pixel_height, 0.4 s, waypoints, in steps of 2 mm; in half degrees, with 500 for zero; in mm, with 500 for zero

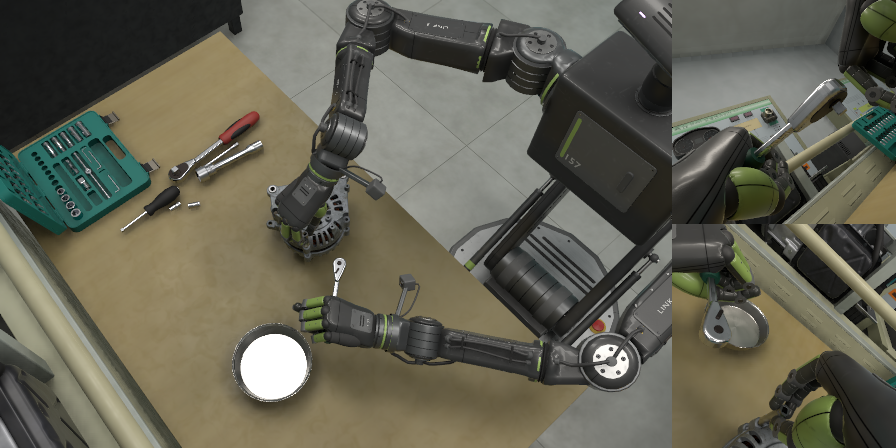R -64 1068 555, -1 100 0, -74 -1 -67, 2, tips 15 40 123, 24 57 125, 6 56 125, -10 40 59, -21 40 53. L -77 1063 389, -89 46 8, 45 89 -7, 0, tips 24 -67 106, 21 -45 62, 6 -40 64, -10 -39 62, -18 -34 50. Camera 1968, -1 88 47, 100 1 0

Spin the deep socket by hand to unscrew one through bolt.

R304232451501415501498t501508498i499495498m500497498r499502497l500501499 L296316452500500500500t501483485i499505498m500500500r499498497l502497500
